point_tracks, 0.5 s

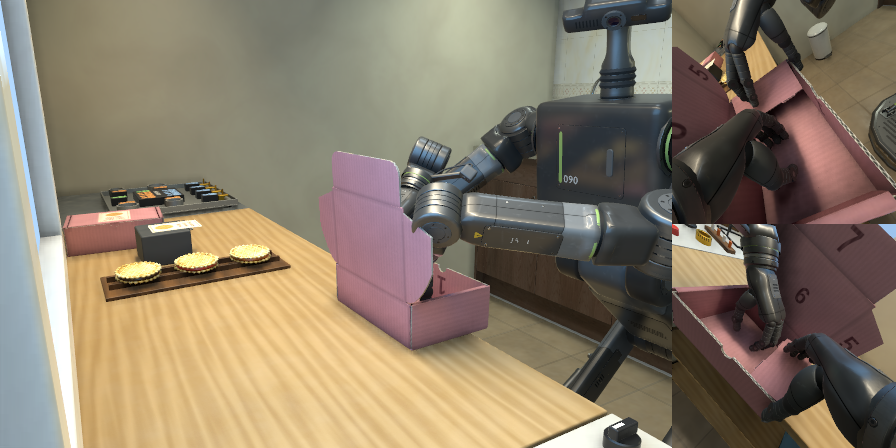R 114 69 1002, -5 99 11, -69 5 -73, 95, tips 15 -8 124, 21 102 125, 4 102 125, -12 104 121, -28 100 105. L 127 146 904, 11 95 30, 48 21 -85, 42, tips 15 -19 123, 21 -77 125, 4 -76 123, -13 -78 121, -28 -80 109. Base. Camera 1223, -3 -97 -24
0: (400.4, 195.7, 0.988)
1: (414.1, 256.9, 1.043)
2: (376.8, 263.0, 0.960)
3: (0.015, -0.008, 0.124)
4: (0.021, 0.102, 0.125)
5: (0.004, 0.102, 0.125)
6: (-0.012, 0.104, 0.121)
7: (-0.028, 0.100, 0.105)
10: (405.5, 243.0, 0.868)
11: (422.0, 316.4, 0.877)
12: (399.7, 303.5, 0.930)
13: (0.015, -0.019, 0.123)
14: (0.021, -0.077, 0.125)
15: (0.004, -0.076, 0.123)
16: (-0.013, -0.078, 0.121)
17: (-0.028, -0.080, 0.109)
base: (0.000, 0.000, 0.000)

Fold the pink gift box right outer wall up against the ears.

0: (392.9, 205.3, 0.963)
1: (420.0, 263.6, 1.012)
2: (376.1, 276.8, 0.952)
3: (0.015, -0.008, 0.125)
4: (0.021, 0.103, 0.125)
5: (0.004, 0.101, 0.125)
6: (-0.013, 0.102, 0.122)
7: (-0.028, 0.101, 0.104)
10: (406.5, 252.1, 0.871)
11: (425.4, 325.2, 0.878)
12: (402.0, 311.7, 0.934)
13: (0.015, -0.017, 0.124)
15: (0.004, -0.077, 0.125)
16: (-0.013, -0.078, 0.122)
